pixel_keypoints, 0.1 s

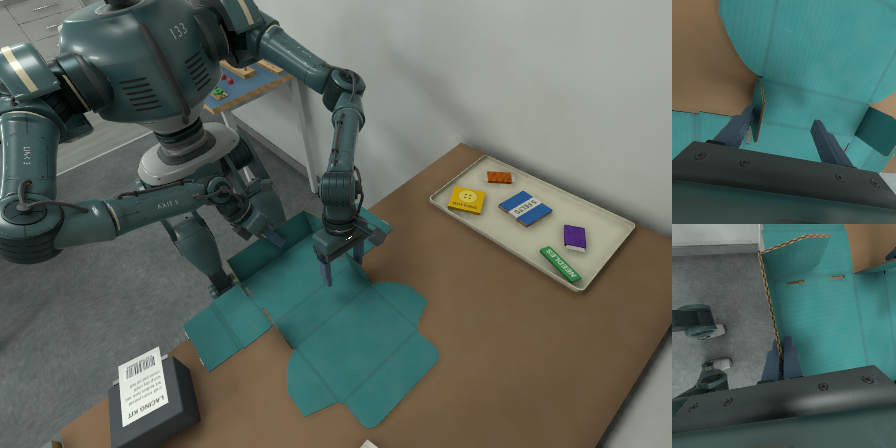R -143 43 848, 55 55 63, 58 29 -76, 3. L 16 100 743, 6 78 62, -75 44 -49, 80. Base. Camera 1459, -11 -66 -74

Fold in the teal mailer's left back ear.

R408485500441523497443526504 L494524500484600511515564500 B500500500
